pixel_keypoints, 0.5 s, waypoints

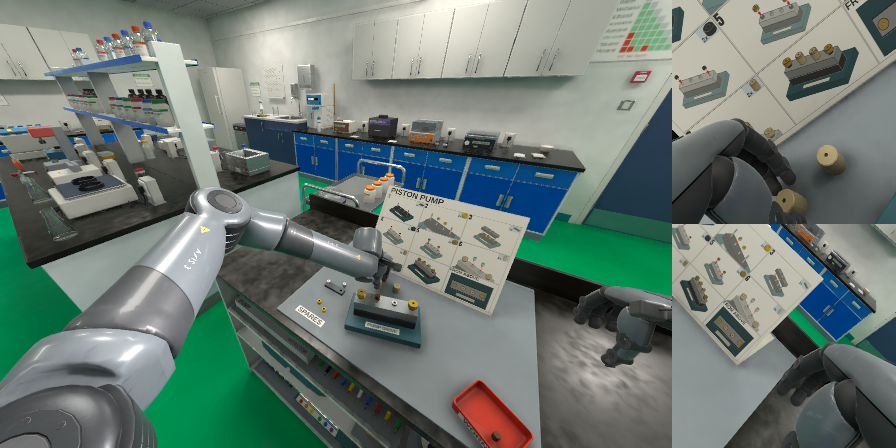R 444 191 377, 0 85 52, 40 -48 78, 57, tips 17 10 124, 27 83 125, 6 84 125, -16 84 121. L 144 186 741, -4 88 47, -54 37 -75, 27, tips 17 -24 124, 25 -67 125, 6 -67 125, -13 -42 59. Base. Camera 584, 0 -85 -52

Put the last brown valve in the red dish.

R812592500t500500500i500500500m500500500r500500500 L549517415541571429547562421t500496500i500501500m500502500r500501507 B500500500
